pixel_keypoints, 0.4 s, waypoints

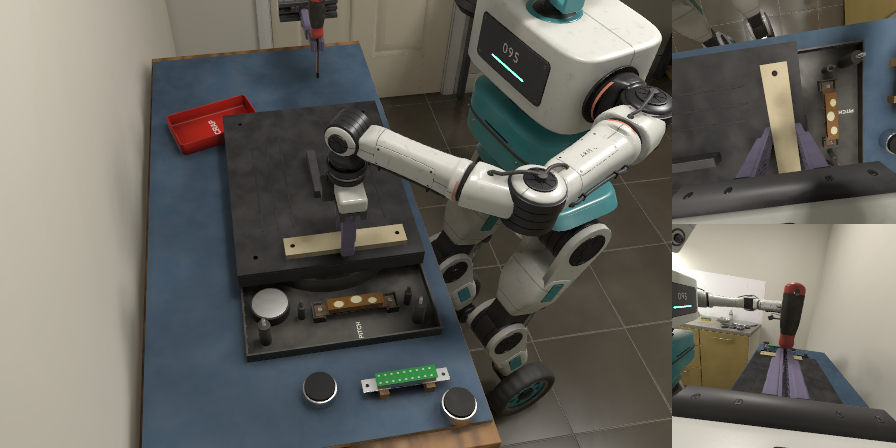R -39 -375 1350, 17 77 -62, -99 12 -12, 5. L 17 29 1223, -1 67 74, 17 73 -66, 41. Base. Camera 1020, 1 -67 -74

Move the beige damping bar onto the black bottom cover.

R472180500485229500476230500 L509455501512546495504498506 B500500500
